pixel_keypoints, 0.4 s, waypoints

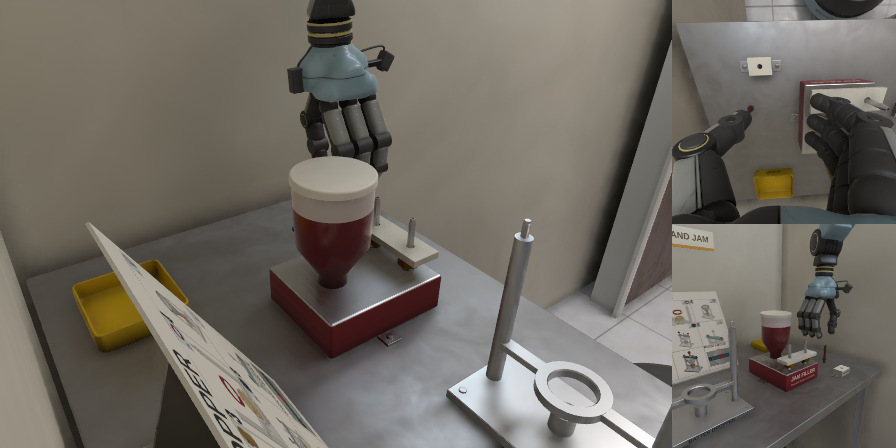R 4 -88 787, 6 87 49, 51 39 -76, 76, tips 0 -57 176, 30 42 178, 0 42 178, -30 43 178. Camera 1268, 1 -87 -50

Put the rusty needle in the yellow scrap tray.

R458323550466421538484443564t500517500i500488500m500488500r500485500
